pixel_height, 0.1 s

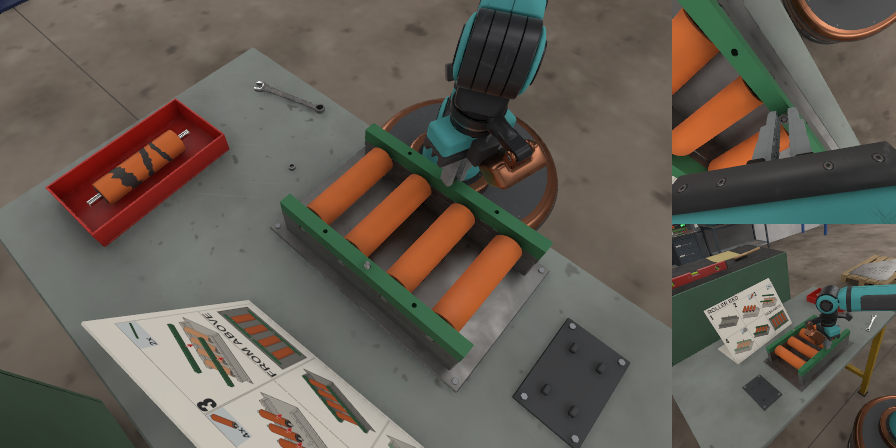R 175 544 406, 0 100 0, 91 0 41, 12. Camera 650, -2 86 50, 100 2 0

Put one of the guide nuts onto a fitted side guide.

R453174105500569500488
